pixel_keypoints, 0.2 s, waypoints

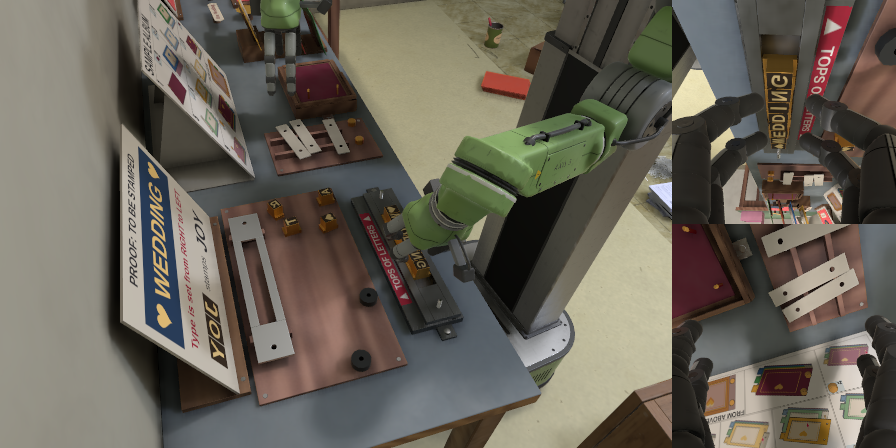R -98 -302 955, -1 69 73, -2 73 -69, 126, tips 18 -74 147, 18 74 147, -18 74 147, -18 -74 147. L 123 28 763, -14 31 94, -95 21 -21, 33, tips 19 25 147, 18 -24 146, -18 -22 146, -18 22 146. Base. Camera 633, 1 -69 -72

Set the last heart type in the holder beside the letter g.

R444173500 L564447533525497524557482530t500499500i500499500m500498501r500502501 B500500500
